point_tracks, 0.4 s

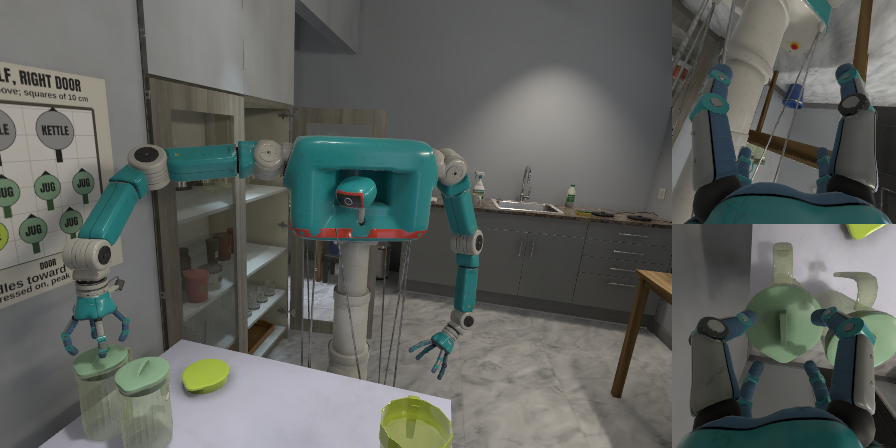R -543 272 839, -5 97 24, 65 21 -73, 78, tips 0 -45 123, 46 0 123, 0 45 124, -45 0 123. L 324 504 1325, -68 72 -15, 72 69 7, 126, tips 0 73 123, 73 0 123, 0 -73 123, -73 0 123. Base. Camera 1476, 4 -97 -24
0: (92.0, 293.6, 0.810)
1: (94.2, 332.8, 0.875)
2: (101.7, 352.1, 0.804)
3: (0.000, -0.045, 0.123)
4: (0.046, 0.000, 0.123)
5: (0.000, 0.045, 0.124)
6: (-0.045, 0.000, 0.123)
10: (445.8, 336.9, 1.343)
11: (438.9, 375.7, 1.330)
12: (410.5, 348.8, 1.320)
13: (0.000, 0.073, 0.123)
14: (0.073, 0.000, 0.123)
15: (0.000, -0.073, 0.123)
16: (-0.073, 0.000, 0.123)
base: (0.000, 0.000, 0.000)

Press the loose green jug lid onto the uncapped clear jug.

0: (92.8, 299.3, 0.814)
1: (94.9, 337.8, 0.879)
2: (102.5, 357.6, 0.807)
3: (0.000, -0.046, 0.123)
5: (0.000, 0.046, 0.124)
6: (-0.046, 0.000, 0.123)
